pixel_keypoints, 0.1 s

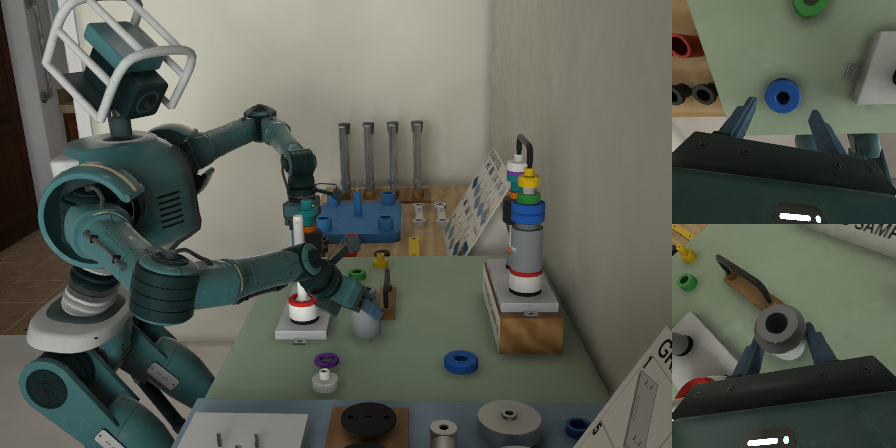R 54 163 1319, 56 47 68, 70 18 -70, 54. L -73 59 1637, 4 96 29, -34 29 -89, 74. Base. Camera 596, -5 -95 -29

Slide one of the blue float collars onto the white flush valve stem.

R492584499515616497540629501 B500500500
